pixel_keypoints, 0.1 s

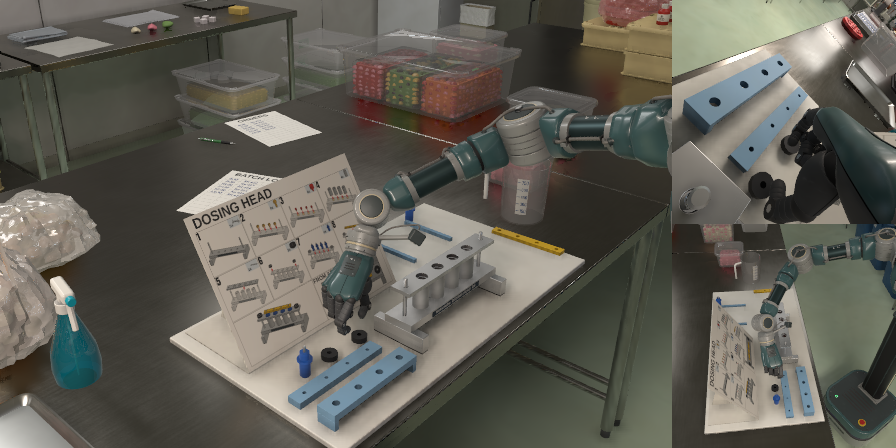R 34 192 1393, 2 90 44, -49 39 -78, 27, tips 16 18 107, 16 76 107, 6 44 75, -10 40 66, -21 39 60. Base. Camera 861, -1 -89 -45

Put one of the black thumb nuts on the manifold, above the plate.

R520574519525646519516666518t500500500i500500500m500500500r500500500l500500500 B500500500
